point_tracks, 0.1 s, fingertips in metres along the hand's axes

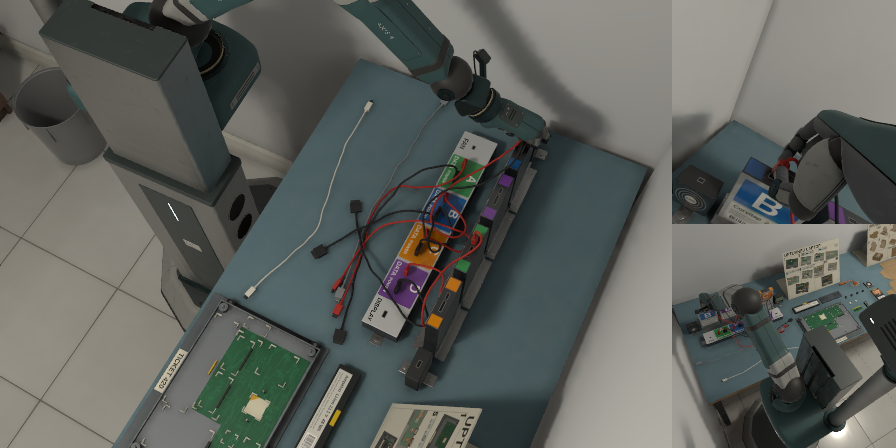R 368 -161 1468, 33 30 89, 82 38 -43, 0, tips 17 36 107, 19 53 110, 7 45 63. Base. Camera 1431, -7 -44 -89
0: (520.0, 112.1, 1.361)
1: (522.5, 137.3, 1.473)
2: (532.2, 140.8, 1.464)
3 thumb: (0.017, 0.036, 0.107)
4 index: (0.019, 0.053, 0.110)
5 middle: (0.007, 0.045, 0.063)
base: (0.000, 0.000, 0.000)

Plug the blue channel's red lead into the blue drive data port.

0: (520.0, 111.6, 1.362)
1: (522.5, 136.8, 1.473)
2: (532.2, 140.3, 1.465)
3 thumb: (0.022, 0.064, 0.086)
4 index: (0.026, 0.027, 0.084)
